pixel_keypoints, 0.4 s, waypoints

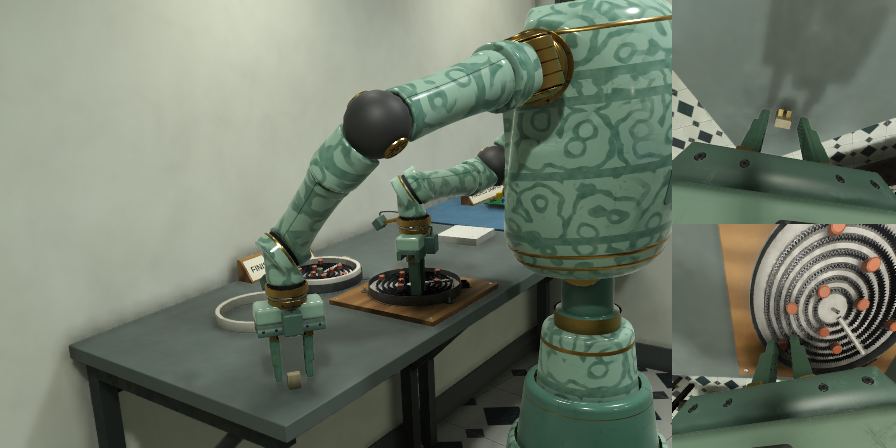R 171 132 1556, 8 97 23, 39 -24 89, 18. L -70 242 1238, 7 97 24, 97 -11 20, 40. Base. Camera 551, -7 -97 -23

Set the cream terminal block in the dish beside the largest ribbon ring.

R577510500 L451616500468716498447720502 B500500500
